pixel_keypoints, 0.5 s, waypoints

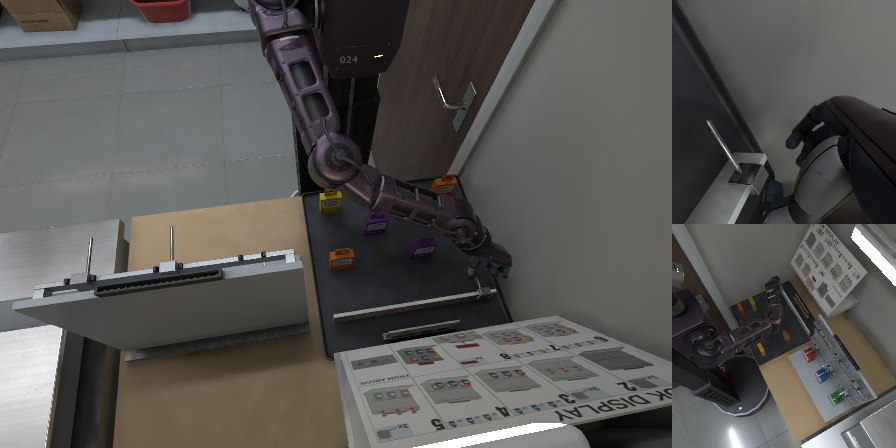R 337 119 856, 5 84 54, 98 -13 11, 21, tips 14 16 91, 14 63 92, 5 36 62, -8 33 56, -18 33 50. Base. Camera 1768, 4 -46 -89

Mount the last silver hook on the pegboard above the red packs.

R656540529637604526656600527t500500500i500499500m500500500r500501500l500500499 B500500500
